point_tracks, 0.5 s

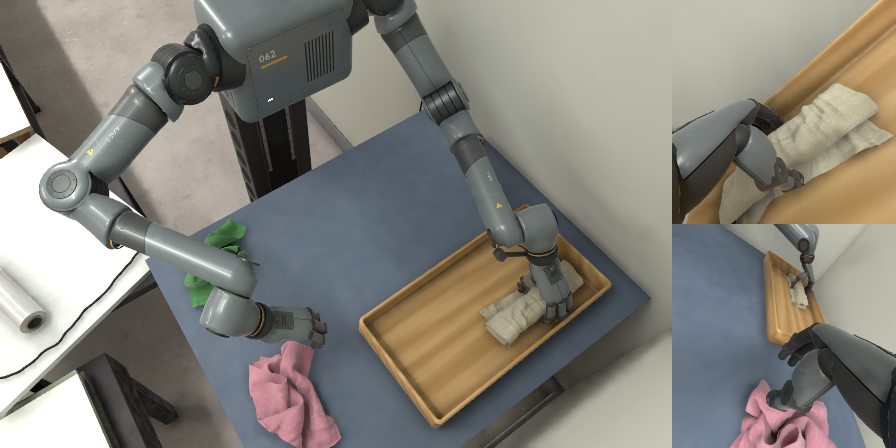R -81 220 1052, 2 49 87, 99 -11 4, 50, tips 17 14 124, 27 80 125, 6 80 124, -16 81 121. L 455 180 1177, 1 49 87, -53 -74 42, 63, tips 17 -7 124, 27 -86 125, 6 -86 125, -16 -86 121. Base. Camera 1938, -1 -50 -87
0: (289.8, 310.3, 0.947)
1: (278.4, 332.5, 1.050)
2: (312.4, 328.5, 1.053)
3: (0.017, 0.014, 0.124)
4: (0.027, 0.080, 0.125)
5: (0.006, 0.080, 0.124)
6: (-0.016, 0.081, 0.121)
10: (552.4, 281.0, 1.072)
11: (521.3, 287.2, 1.194)
12: (546.3, 316.4, 1.159)
13: (0.017, -0.007, 0.124)
14: (0.027, -0.086, 0.125)
15: (0.006, -0.086, 0.125)
16: (-0.016, -0.086, 0.121)
base: (0.000, 0.000, 0.000)

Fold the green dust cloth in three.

0: (289.8, 310.2, 0.947)
1: (278.3, 332.5, 1.050)
2: (312.4, 328.4, 1.053)
3: (0.017, 0.013, 0.124)
10: (556.1, 275.6, 1.053)
11: (524.6, 283.0, 1.175)
12: (549.9, 312.1, 1.139)
13: (0.017, -0.006, 0.123)
16: (-0.016, -0.087, 0.121)
